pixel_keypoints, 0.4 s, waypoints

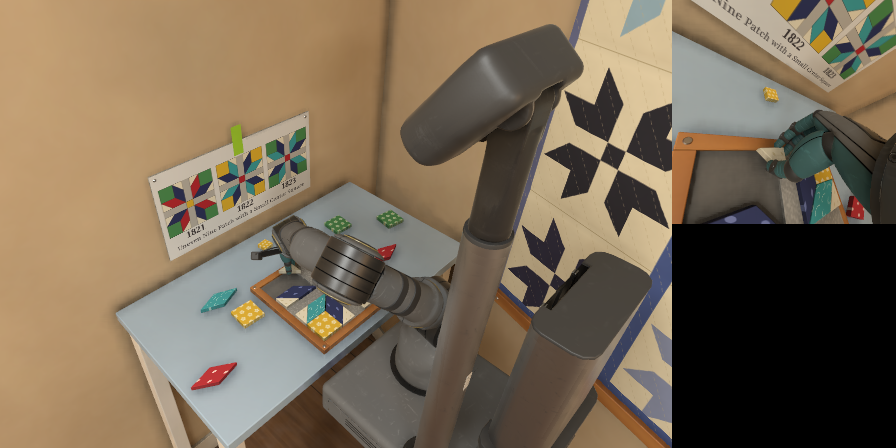R -115 103 1203, -2 78 62, -7 -62 78, 17, tips 13 23 104, 18 52 105, 3 53 105. Base. Camera 1691, 1 -78 -63

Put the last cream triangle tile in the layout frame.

R450507503452568508452559498t500509498i500495499m501496499
